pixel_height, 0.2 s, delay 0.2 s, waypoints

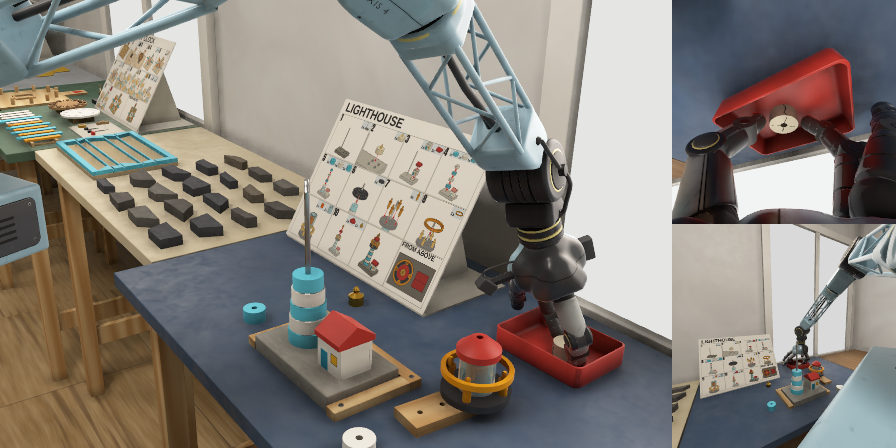R 333 545 927, 32 94 9, -12 -5 99, 47, tips 0 -37 176, 30 115 165, 0 34 178, -30 114 165. Camera 576, 0 37 93, 100 0 0

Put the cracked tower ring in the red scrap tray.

R565334038500501500506t500496501i500509493m500501500r500510493
